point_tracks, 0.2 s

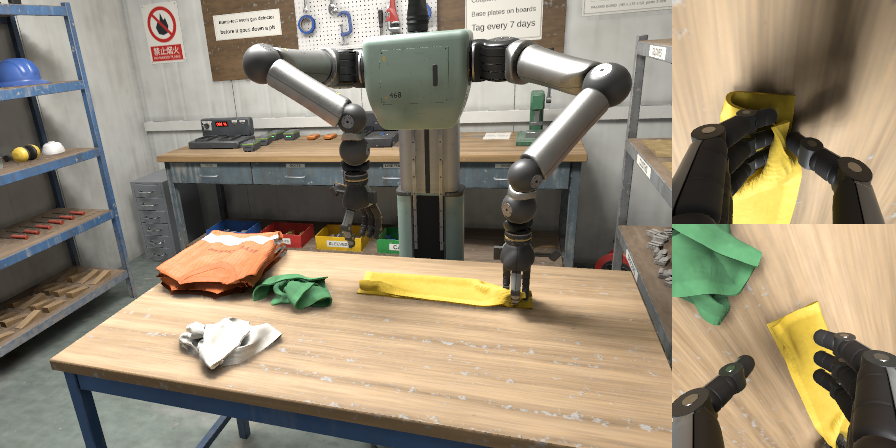R 66 34 1380, 8 94 33, 64 -30 71, 60, tips 0 -40 145, 23 38 147, 0 38 146, -23 38 147. L 439 180 1268, 8 94 33, -33 34 -88, 9, tips 0 10 140, 23 -16 144, 0 -16 144, -23 -16 144. Base. Camera 1449, -8 -94 -33
0: (356.7, 192.4, 1.341)
1: (350.5, 240.6, 1.352)
2: (368.5, 231.0, 1.408)
3: (0.000, -0.040, 0.145)
4: (0.023, 0.038, 0.147)
5: (0.000, 0.038, 0.146)
6: (-0.023, 0.038, 0.147)
10: (516.3, 251.2, 1.228)
11: (514.3, 299.2, 1.256)
12: (514.5, 293.7, 1.281)
13: (0.000, 0.010, 0.140)
14: (0.023, -0.016, 0.144)
15: (0.000, -0.016, 0.144)
16: (-0.023, -0.016, 0.144)
base: (0.000, 0.000, 0.000)

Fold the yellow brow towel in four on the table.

0: (356.7, 192.4, 1.340)
1: (350.4, 240.6, 1.351)
2: (368.7, 231.0, 1.409)
10: (516.6, 251.1, 1.229)
11: (514.6, 298.1, 1.260)
12: (514.7, 294.3, 1.278)
13: (0.000, 0.005, 0.139)
14: (0.023, -0.012, 0.144)
15: (0.000, -0.011, 0.145)
16: (-0.023, -0.011, 0.144)
